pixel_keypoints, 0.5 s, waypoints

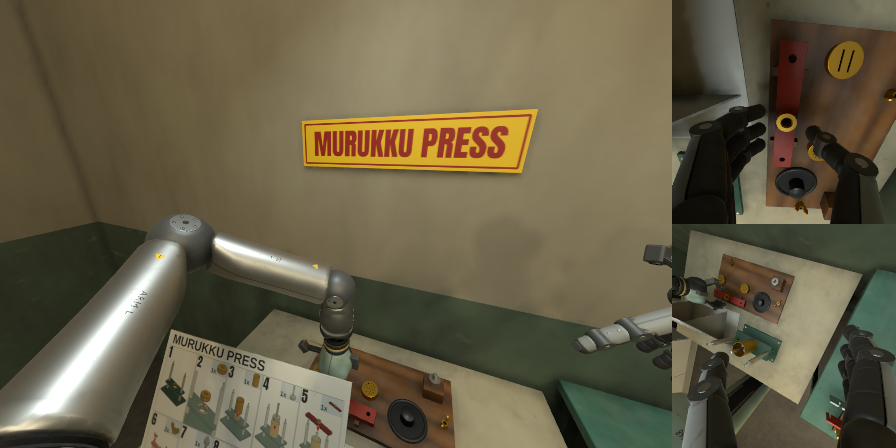R 408 179 311, -30 77 57, 95 25 16, 126, tips 0 -75 145, 23 74 147, 0 74 147, -23 74 147. L 2 416 561, 0 95 33, 38 -30 87, 46, tips 0 35 145, 23 -29 146, 0 -29 147, -23 -29 147. Base. Head 22 19. Camera 1416, 0 -95 -32

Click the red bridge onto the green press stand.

R883617500 L501697509504734502496767515t500497500i500499501m500499499r500499500 B500500500
